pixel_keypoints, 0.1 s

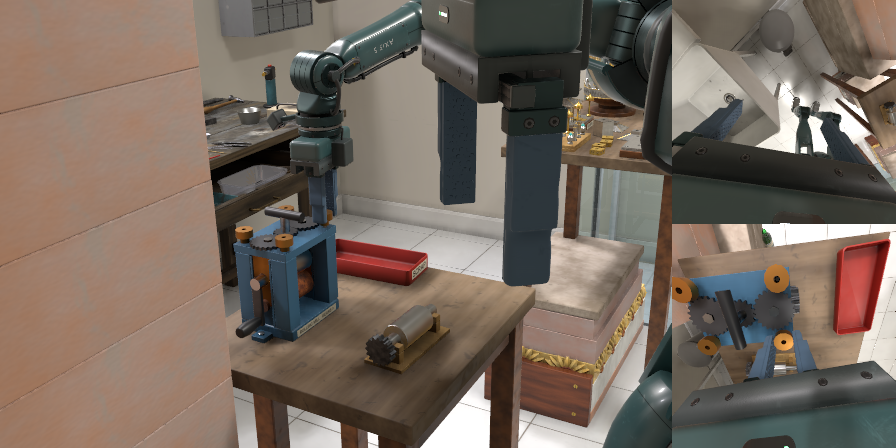R -17 -19 1195, 5 94 35, 43 -33 84, 25. L 81 -4 424, 4 94 35, -12 -34 93, 110. Base. Camera 561, -4 -94 -35

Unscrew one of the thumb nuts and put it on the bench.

R483364500486484508487477492 L654143500 B500500500
